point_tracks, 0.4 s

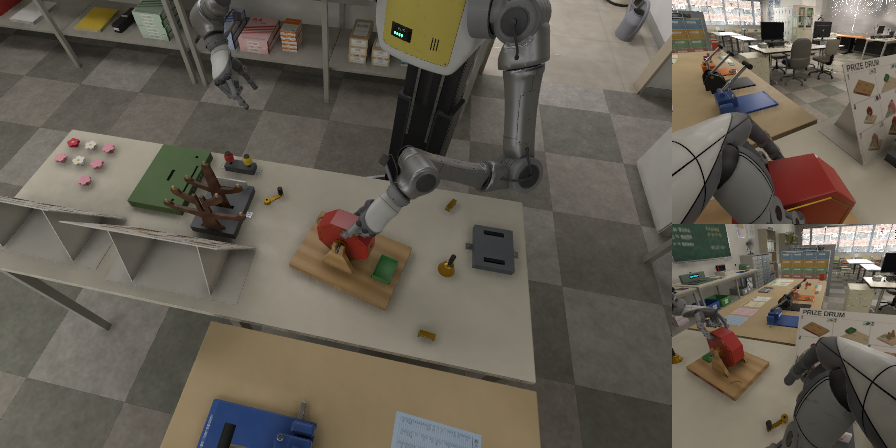R -256 -384 1095, 56 54 63, -20 82 -53, 51, tips 11 5 134, 16 97 135, 7 47 80, -11 43 71. L 39 0 1000, -50 23 83, 45 -75 48, 36, tips 13 -15 133, 17 -86 135, 7 -49 67, -11 -46 60. Camera 1039, 0 -54 -84
0: (218.0, 60.7, 1.020)
1: (252.6, 86.2, 1.114)
2: (244.9, 101.4, 1.076)
3: (0.011, 0.005, 0.134)
4: (0.016, 0.097, 0.135)
5: (0.007, 0.047, 0.080)
6: (-0.011, 0.043, 0.071)
10: (375.9, 212.1, 0.900)
11: (353.9, 215.4, 1.013)
12: (344.9, 231.1, 0.986)
13: (0.013, -0.015, 0.133)
14: (0.017, -0.086, 0.135)
15: (0.007, -0.049, 0.067)
16: (-0.011, -0.046, 0.060)

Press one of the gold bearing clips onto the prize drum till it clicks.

0: (218.0, 60.6, 1.020)
1: (252.6, 86.1, 1.114)
2: (244.9, 101.3, 1.077)
10: (383.0, 208.8, 0.874)
11: (362.5, 210.0, 0.993)
12: (349.6, 229.7, 0.960)
13: (0.011, -0.005, 0.134)
14: (0.016, -0.098, 0.135)
15: (0.007, -0.048, 0.078)
16: (-0.011, -0.044, 0.069)
